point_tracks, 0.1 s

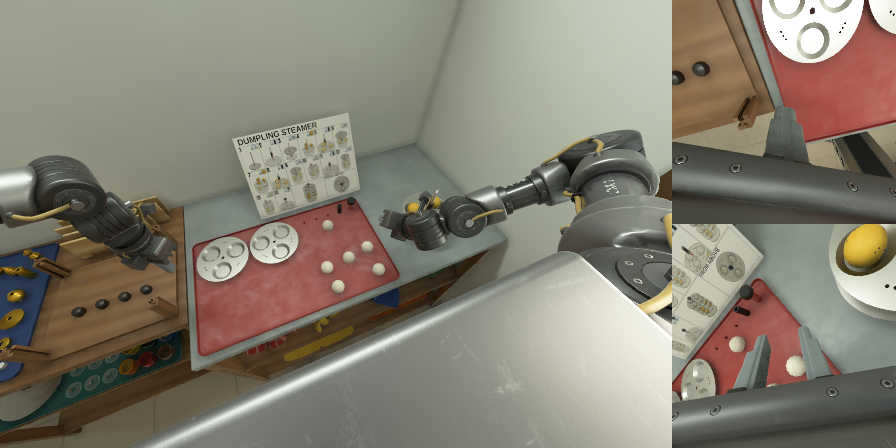R 162 -12 745, -20 -12 97, 93 28 23, 33. L -423 110 609, 0 59 81, 99 11 -8, 0. Base. Head -22 54. Camera 745, 0 -58 -81
0: (406.1, 224.0, 0.629)
1: (379.6, 216.7, 0.739)
2: (394.6, 221.4, 0.751)
10: (136.5, 241.5, 0.512)
11: (171.9, 266.8, 0.608)
12: (164.6, 265.7, 0.610)
base: (0.000, 0.000, 0.000)
head: (-0.382, 0.948)

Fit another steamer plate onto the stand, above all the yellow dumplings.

0: (385.9, 230.3, 0.630)
1: (361.2, 221.6, 0.738)
2: (375.3, 228.5, 0.753)
10: (154.2, 235.5, 0.537)
11: (187.0, 258.5, 0.637)
12: (180.0, 257.3, 0.639)
head: (-0.383, 0.948)
